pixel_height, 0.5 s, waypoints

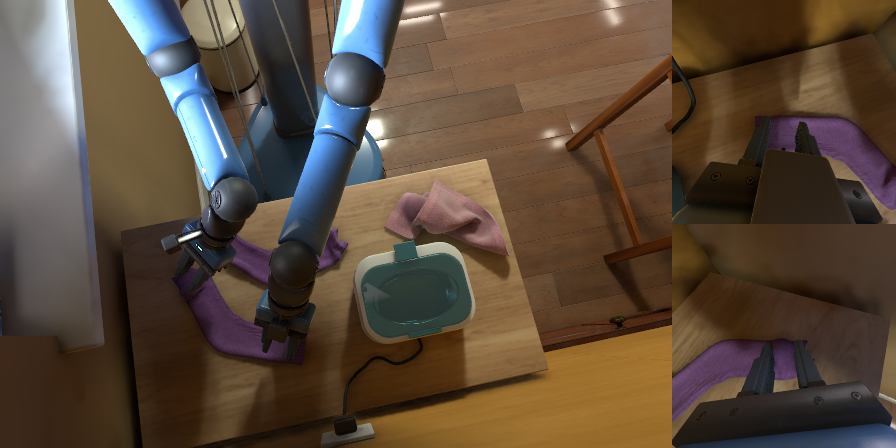R -288 914 110, -52 69 -50, -70 0 72, 30. L -110 915 -22, -18 79 -59, -95 0 30, 37. Base. Camera 1151, 0 97 23, 100 0 0

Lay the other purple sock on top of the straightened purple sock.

R195280199500500500490 L282348199500499500487 B500500500
